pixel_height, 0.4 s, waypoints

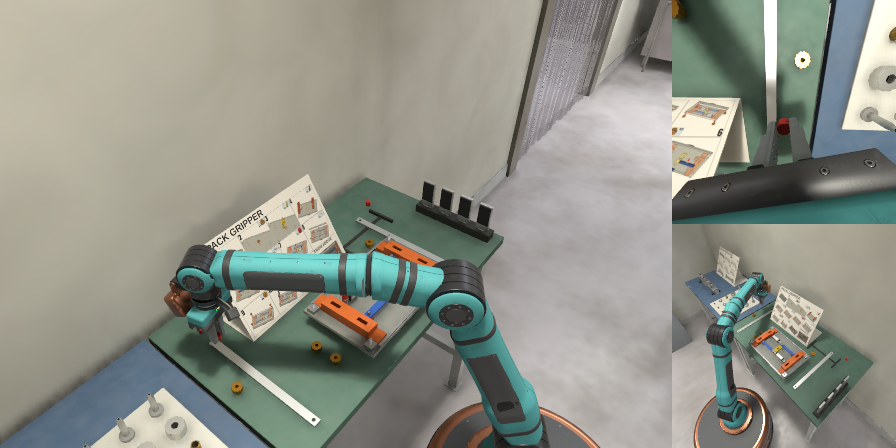R -313 1003 808, 0 100 0, -42 0 -91, 16. Base. Camera 1130, -1 63 77, 100 2 0

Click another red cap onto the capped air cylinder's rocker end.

R255305165500500500491 B500500500
